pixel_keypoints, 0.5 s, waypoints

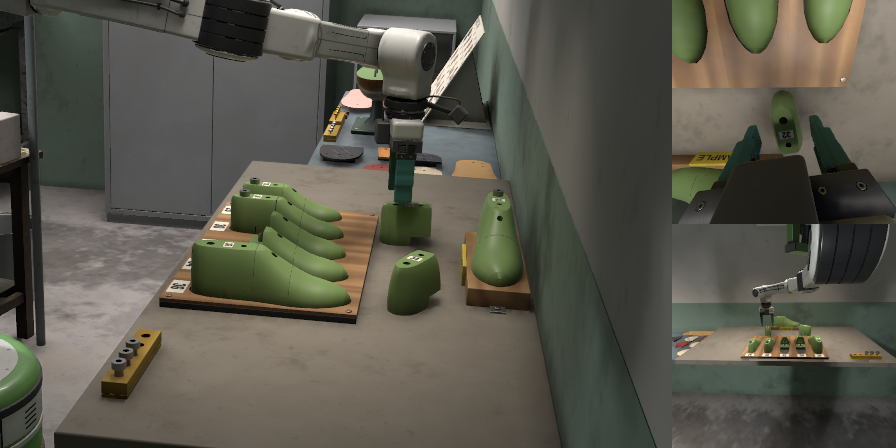R 105 -58 1748, -5 95 31, -8 -31 95, 62. Base. Camera 566, 5 -95 -31

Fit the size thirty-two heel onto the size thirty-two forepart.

R565388510562500517558485502 B500500500
